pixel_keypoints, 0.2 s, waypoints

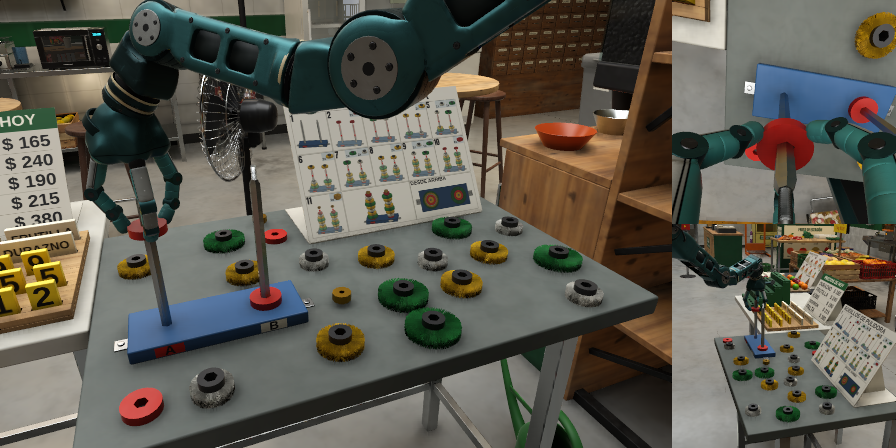R -255 -3 638, 2 90 43, 100 -2 -1, 43, tips 0 -29 152, 26 15 152, -27 15 152. Base. Camera 452, -2 -91 -42

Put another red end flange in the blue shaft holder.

R294384512295513511329512512t500517493i480488490m521487490 B500500500
